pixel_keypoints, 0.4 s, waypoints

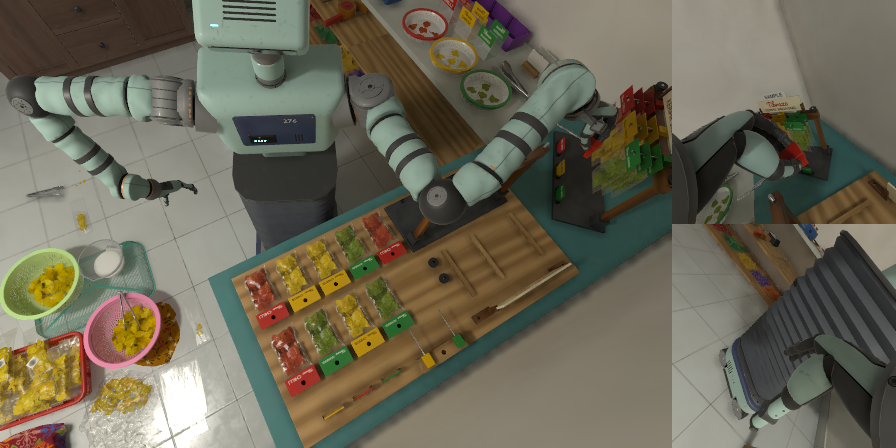R -540 -94 1153, -4 42 91, 82 -50 27, 81, tips 13 -10 103, 18 89 104, 3 90 105. L 549 -176 712, 32 62 71, -86 51 -6, 18, tips 14 -24 104, 18 -55 105, 4 -54 105. Base. Camera 1749, 4 -41 -91

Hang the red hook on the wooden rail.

R330430500 L731310601703380602710375605t500493498i500504500m499502499 B500500500
